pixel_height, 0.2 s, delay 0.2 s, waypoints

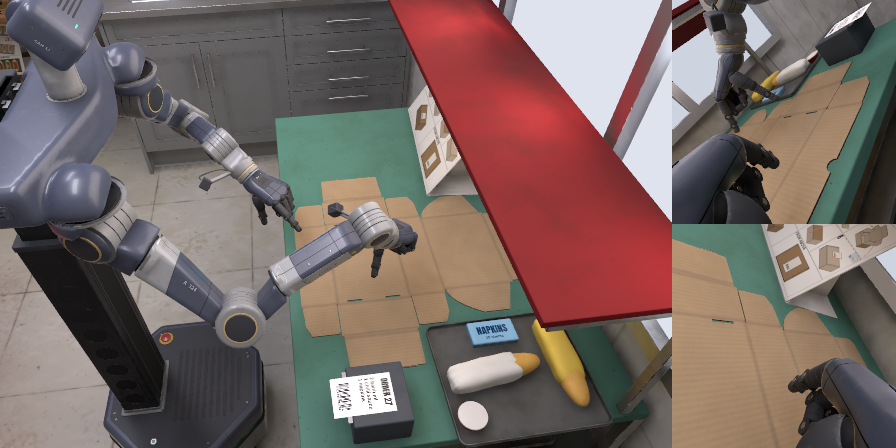R 107 904 778, 0 100 0, 57 0 82, 72, tips 15 -12 123, 16 106 124, 6 43 74, -10 40 67, -22 39 60. L -150 920 898, 28 94 -17, -78 33 53, 72, tips 15 12 123, 15 -105 124, 6 -43 74, -10 -40 66, -22 -38 60. Base. Camera 982, -1 72 70, 100 1 0

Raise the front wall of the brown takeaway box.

R388255078500501500500t500500500i500500500m500501500r499501500l501499500 L277224065499501500501t500500500i500500500m500500500r500500500l500500500 B499500500
